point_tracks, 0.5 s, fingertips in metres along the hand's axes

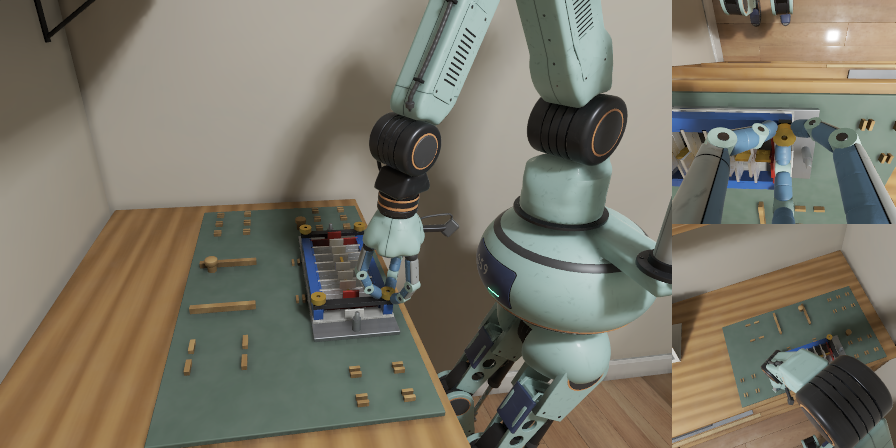R 85 109 718, -3 87 49, -36 45 -82, 17, tips 0 -16 146, 15 8 146, -15 7 146. Base. Camera 1353, 2 -88 -47
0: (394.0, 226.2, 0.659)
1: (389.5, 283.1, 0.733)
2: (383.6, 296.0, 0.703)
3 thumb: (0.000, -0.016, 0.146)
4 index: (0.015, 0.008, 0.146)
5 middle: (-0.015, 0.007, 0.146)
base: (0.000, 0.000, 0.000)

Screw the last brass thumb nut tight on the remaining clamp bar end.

0: (394.2, 225.8, 0.658)
1: (393.4, 288.8, 0.719)
2: (380.0, 289.4, 0.716)
3 thumb: (0.000, 0.005, 0.134)
4 index: (-0.014, -0.008, 0.125)
5 middle: (0.012, -0.004, 0.128)
